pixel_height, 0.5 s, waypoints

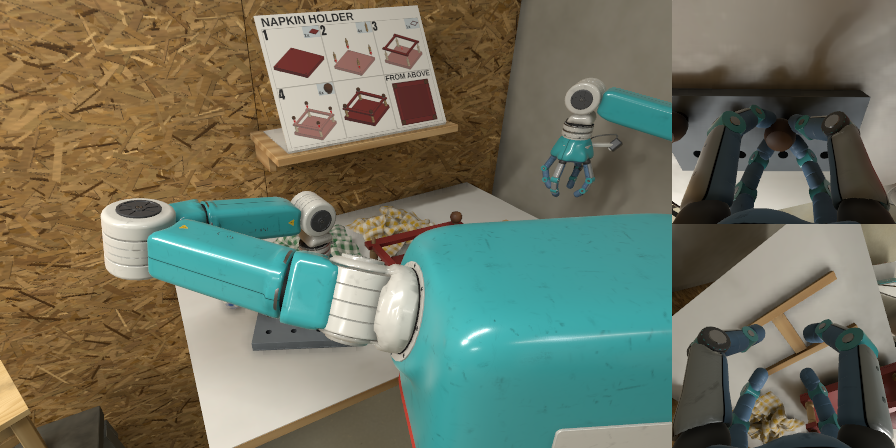R 524 430 912, 0 100 0, -79 0 -61, 51, tips 0 -32 123, 32 0 123, 0 32 123, -32 0 123. L -58 563 668, 0 100 -1, 69 1 73, 19, tips 0 14 121, 19 0 122, 0 -18 123, -14 0 121. Base. Camera 603, -2 49 87, 100 4 0

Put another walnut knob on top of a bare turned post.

R563187173499500501499t500500500i500500500m500500500r500500500 L317294070501501500485t500483490i469499479m501531479r525499483 B500500500
